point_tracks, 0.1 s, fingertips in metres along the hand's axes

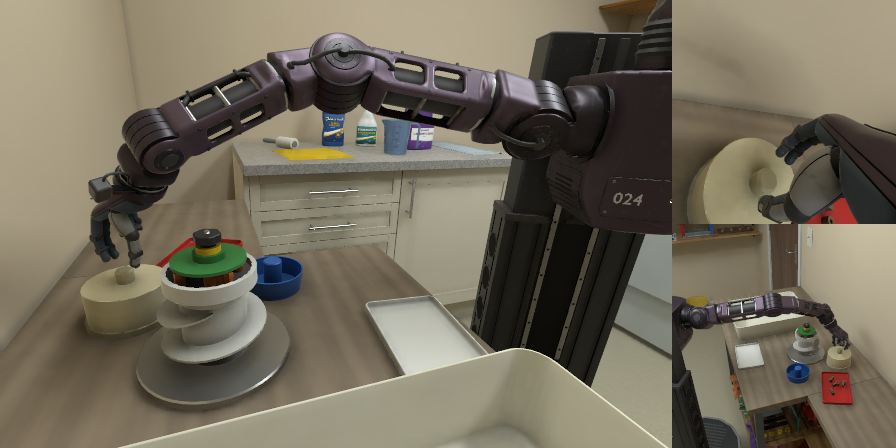R -323 49 526, -3 94 34, -91 -17 39, 41, tips 12 12 104, 20 66 105, 5 66 105, -8 33 55, -18 32 51. Base. Camera 1139, 4 -94 -34
0: (105.0, 177.3, 0.485)
1: (134.1, 260.2, 0.514)
2: (107.1, 251.8, 0.538)
3 thumb: (0.012, 0.012, 0.104)
4 index: (0.020, 0.066, 0.105)
5 middle: (0.005, 0.066, 0.105)
6 ring: (-0.008, 0.033, 0.055)
7 little: (-0.018, 0.032, 0.051)
base: (0.000, 0.000, 0.000)

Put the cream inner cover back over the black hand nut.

0: (107.5, 193.1, 0.493)
1: (136.0, 273.8, 0.522)
2: (109.3, 264.9, 0.545)
4 index: (0.019, 0.066, 0.105)
6 ring: (-0.009, 0.034, 0.055)
7 little: (-0.018, 0.033, 0.050)
